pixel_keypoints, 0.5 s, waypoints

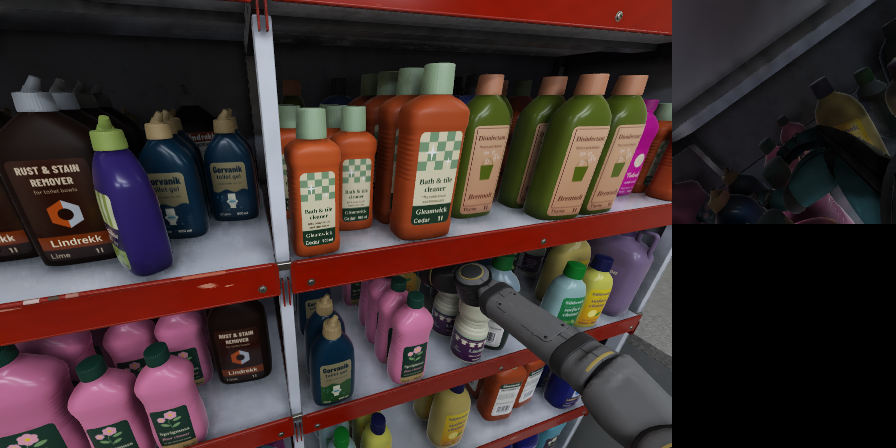R 103 78 677, -96 6 28, 25 -33 91, 42, tips 12 11 104, 20 66 105, 6 66 106. Base. Head -7 24. Camera 1593, 0 -91 -41

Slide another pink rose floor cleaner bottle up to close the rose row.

R609545485552555518558538512t500501500i500501500m500500500 B500500500 E501500
